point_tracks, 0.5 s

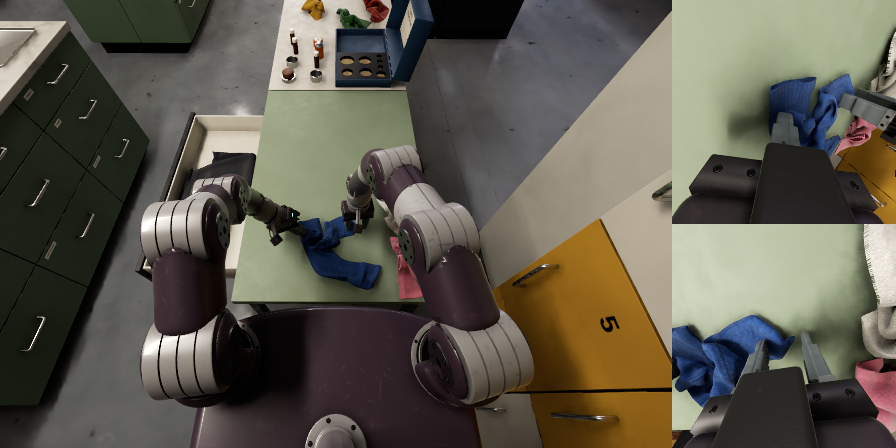R 67 3 1013, 0 50 87, 99 -12 7, 47. L -107 28 1001, 58 39 71, 82 -28 -50, 0. Base. Head 0 60. Camera 1028, 0 -50 -87
0: (357.0, 204.3, 0.908)
1: (345.0, 225.1, 1.010)
2: (364.6, 222.6, 1.015)
10: (276.8, 216.7, 0.915)
11: (305.0, 230.7, 0.996)
12: (300.4, 232.3, 1.006)
base: (0.000, 0.000, 0.000)
head: (0.000, 1.049)

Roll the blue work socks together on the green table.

0: (352.2, 206.3, 0.914)
1: (345.7, 226.1, 1.018)
2: (355.3, 224.9, 1.020)
10: (276.8, 216.8, 0.915)
11: (305.0, 230.7, 0.996)
12: (300.4, 232.4, 1.006)
